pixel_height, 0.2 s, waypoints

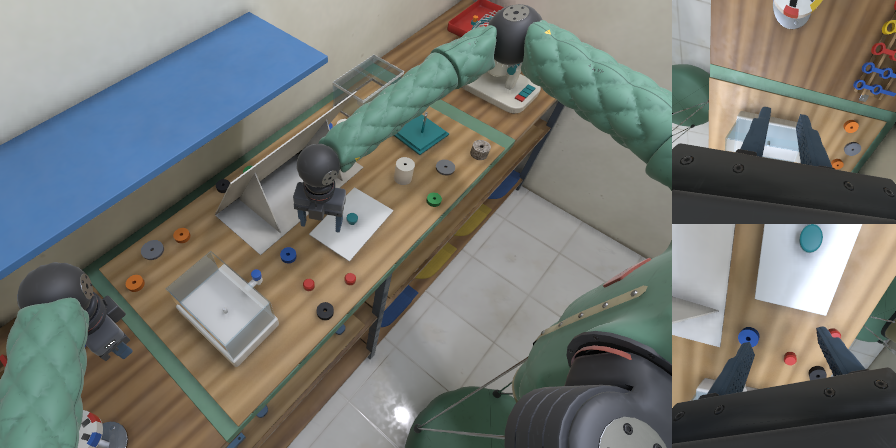R -39 881 606, -1 100 0, 98 1 -20, 76. L -393 770 268, 0 100 0, -76 0 65, 32. Base. Camera 1021, 0 82 57, 100 0 0

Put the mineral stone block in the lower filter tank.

R339211142500497499500 L117343251 B500500500
